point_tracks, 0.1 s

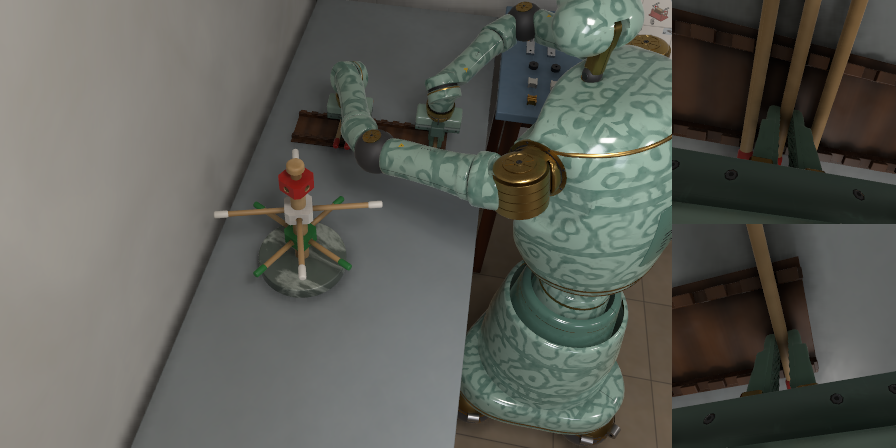R 261 -217 1737, 5 49 87, 98 13 -12, 11. L 40 -248 1766, 4 49 87, 98 14 -13, 10. Base. Camera 1232, -1 -63 -77
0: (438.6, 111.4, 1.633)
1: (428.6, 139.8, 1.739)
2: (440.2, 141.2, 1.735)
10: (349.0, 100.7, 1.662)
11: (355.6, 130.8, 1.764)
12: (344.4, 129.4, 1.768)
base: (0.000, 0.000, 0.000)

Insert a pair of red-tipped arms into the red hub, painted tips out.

0: (438.9, 110.8, 1.630)
1: (430.9, 139.6, 1.736)
2: (438.6, 140.4, 1.734)
10: (348.8, 98.4, 1.655)
11: (353.6, 128.4, 1.758)
12: (346.2, 127.5, 1.760)
